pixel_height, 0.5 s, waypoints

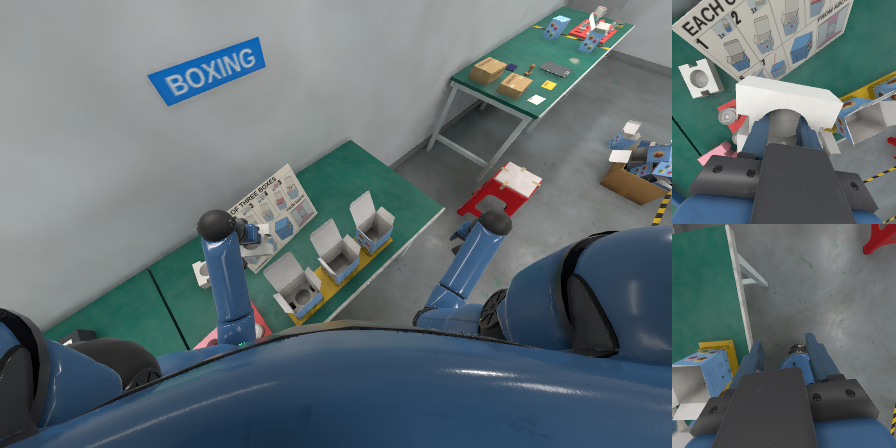R 455 733 346, 15 97 20, 73 3 -69, 60. L -270 653 316, -1 96 29, 100 -2 10, 39. Base. Camera 990, 0 87 50, 100 0 0

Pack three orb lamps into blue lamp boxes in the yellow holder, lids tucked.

R461242257 L294241335500470489505
